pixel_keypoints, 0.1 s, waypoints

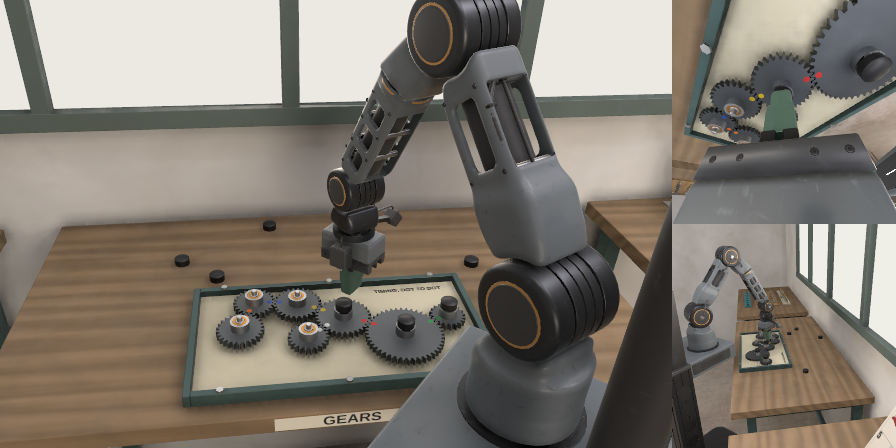R 27 103 1043, -2 86 50, 83 30 -48, 0. Base. Camera 710, 2 -86 -51

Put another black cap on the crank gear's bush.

R588458585567533590597550571 B499500500
